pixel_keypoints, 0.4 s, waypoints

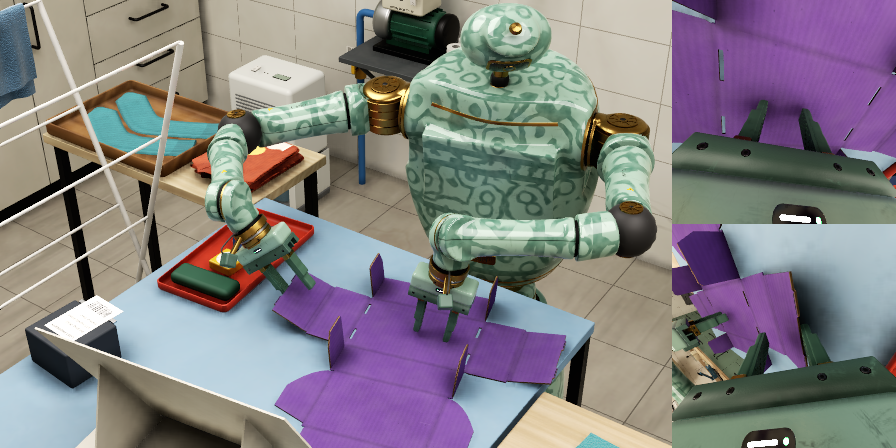R -70 118 1932, 60 77 22, -71 40 58, 45. L 175 189 1862, -14 80 58, -92 -32 22, 45. Base. Camera 1186, -2 -84 -54

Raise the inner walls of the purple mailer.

R432501488487560484467581484 L608580501576647501613667501 B500500500
